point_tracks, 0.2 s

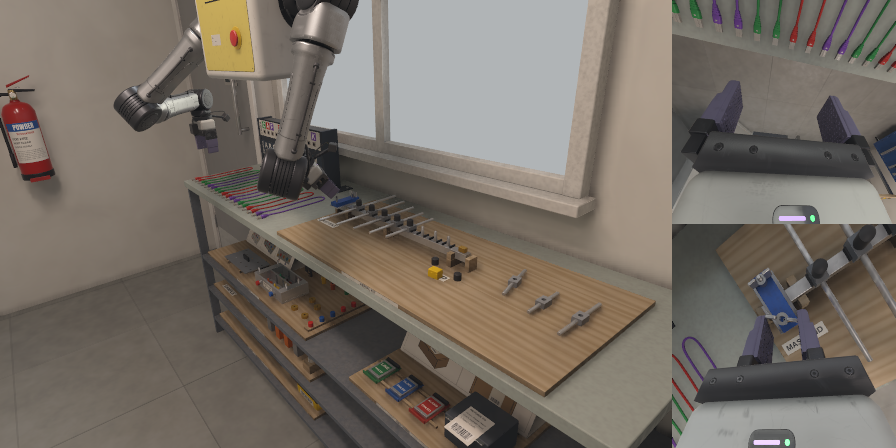R -14 -104 1377, 70 60 39, 19 36 -91, 32. L -477 -285 1672, 6 92 38, 61 27 -75, 94. Base. Camera 1337, -6 -92 -38
0: (301.7, 163.2, 1.330)
1: (328.7, 186.4, 1.401)
2: (331.9, 191.4, 1.353)
10: (200.7, 113.6, 1.626)
11: (212.6, 148.6, 1.629)
12: (200.6, 144.2, 1.715)
base: (0.000, 0.000, 0.000)

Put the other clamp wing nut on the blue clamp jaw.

0: (301.9, 163.9, 1.330)
1: (329.8, 188.6, 1.386)
2: (331.0, 190.6, 1.368)
10: (200.7, 113.6, 1.626)
11: (212.6, 148.6, 1.629)
12: (200.6, 144.3, 1.715)
